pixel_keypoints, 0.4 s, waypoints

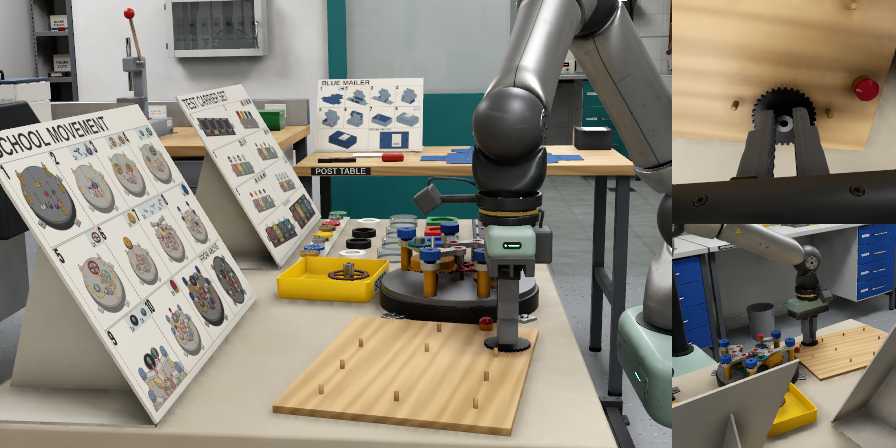R 187 115 1007, 3 98 19, 11 -20 97, 13. Base. Camera 337, -2 -98 -19

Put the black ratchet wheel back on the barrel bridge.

R657412520656574526656568513
